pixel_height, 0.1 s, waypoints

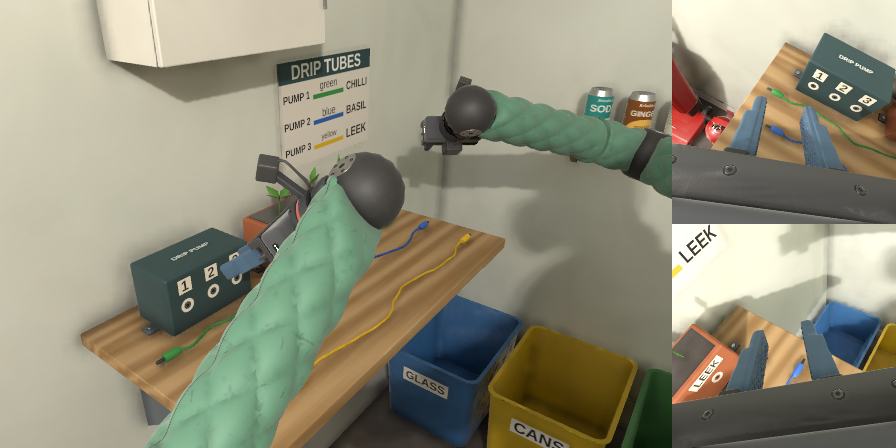R 219 327 1086, -8 55 83, 100 3 8, 34. L -127 335 593, -76 58 29, 34 -2 94, 34. Base. Camera 541, 0 43 90, 100 0 0

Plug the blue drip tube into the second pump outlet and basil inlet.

R431155189495506500500 L238266192497477492499 B500500500
